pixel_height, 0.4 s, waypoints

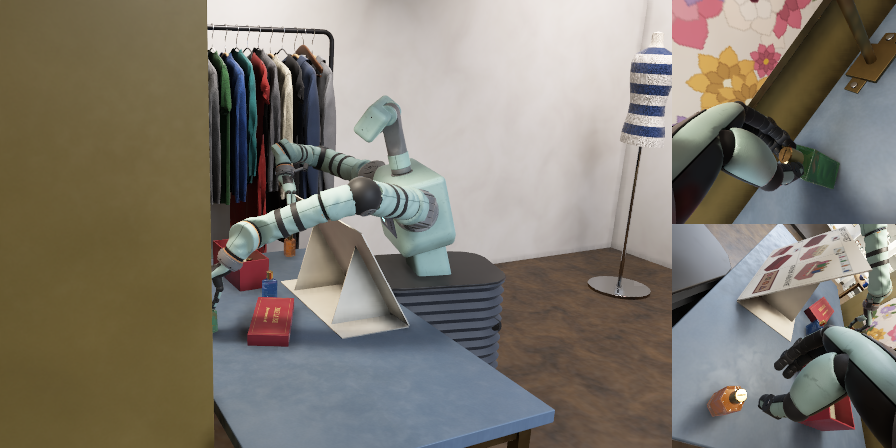R -132 551 2137, 0 100 0, 19 0 -98, 30, tips 12 18 104, 18 61 106, 3 61 105. L -290 635 1515, 0 100 0, 97 0 25, 12, tips 12 -28 104, 17 -53 105, 4 -51 105. Base. Camera 707, 1 27 96, 100 -3 0

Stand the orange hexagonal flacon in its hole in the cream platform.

R289215135500499500501t500500500i500499500m500500500 L207304072500500500488t501493498i500507498m500501499 B500500500
